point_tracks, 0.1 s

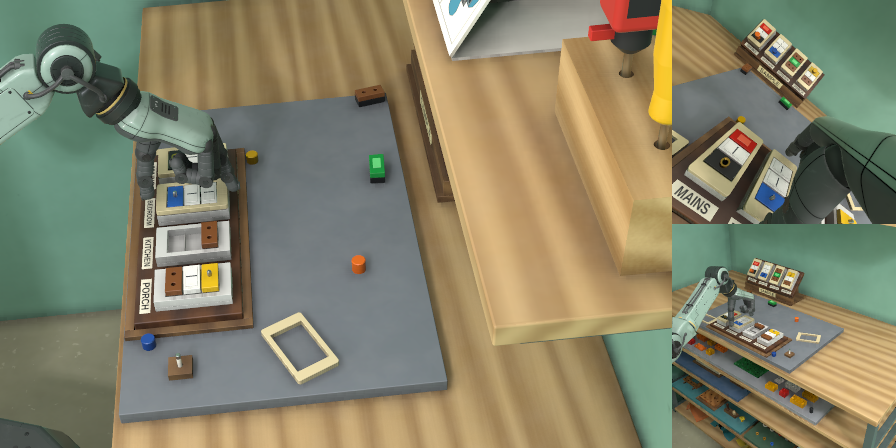R -205 -55 1533, 5 76 65, 99 -10 4, 68, tips 19 -3 149, 20 117 151, 8 52 88, -13 49 78. Camera 1071, -5 -73 -68
0: (176.3, 112.5, 1.455)
1: (156.7, 186.5, 1.531)
2: (220.0, 180.5, 1.535)
3: (0.019, -0.003, 0.149)
4: (0.020, 0.117, 0.151)
5: (0.008, 0.052, 0.088)
6: (-0.013, 0.049, 0.078)

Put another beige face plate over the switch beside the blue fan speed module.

0: (177.1, 110.8, 1.451)
1: (161.9, 184.2, 1.529)
2: (217.3, 178.7, 1.532)
3: (0.019, 0.007, 0.149)
4: (0.020, 0.110, 0.150)
5: (0.008, 0.052, 0.089)
6: (-0.013, 0.049, 0.080)
